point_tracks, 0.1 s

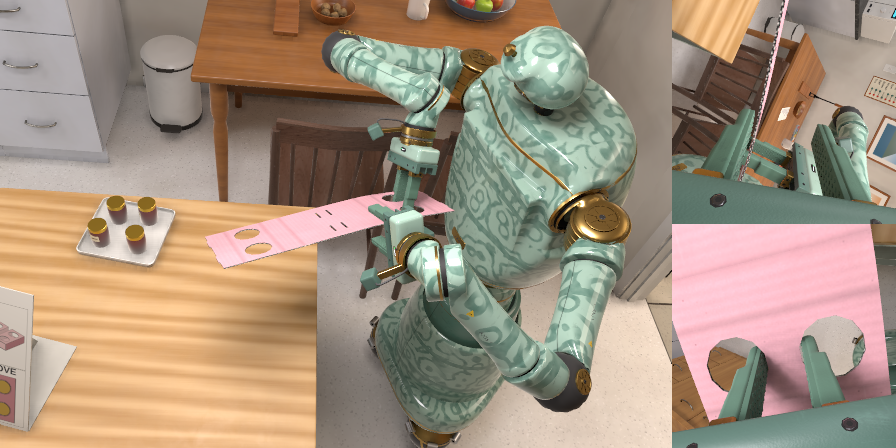R 132 -40 1197, -17 95 28, -39 -32 86, 30. L 72 3 1043, -39 -32 86, -13 -91 -39, 50. Base. Camera 1225, 11 -64 -76
0: (414.6, 142.8, 1.164)
1: (408.1, 206.3, 1.176)
2: (395.9, 198.9, 1.218)
10: (412.0, 249.6, 0.939)
11: (375.0, 206.0, 1.029)
12: (378.9, 242.9, 1.056)
base: (0.000, 0.000, 0.000)

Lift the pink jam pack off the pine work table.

0: (415.2, 140.5, 1.160)
1: (405.2, 202.1, 1.184)
2: (400.1, 199.2, 1.201)
10: (411.7, 249.5, 0.939)
11: (374.8, 205.9, 1.029)
12: (378.7, 242.8, 1.057)
